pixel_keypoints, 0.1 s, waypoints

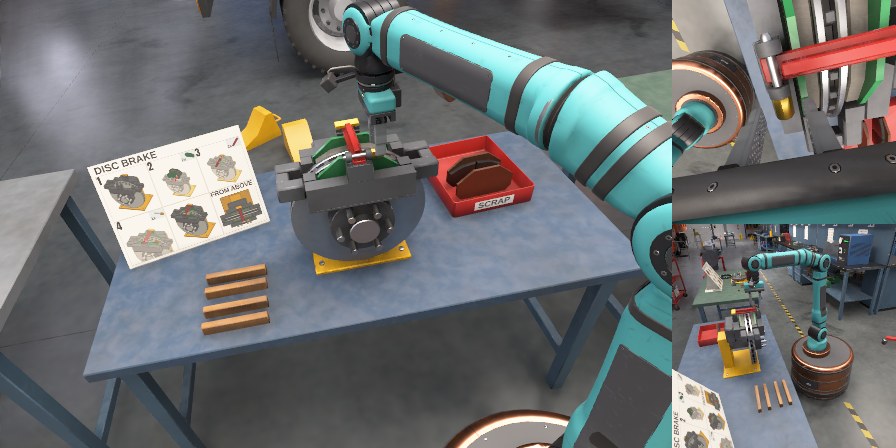R 83 -163 860, 10 74 67, -16 -65 74, 40. Base. Camera 861, -10 -74 -67

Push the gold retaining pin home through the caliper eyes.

R537217420543326426535305430 B500500501
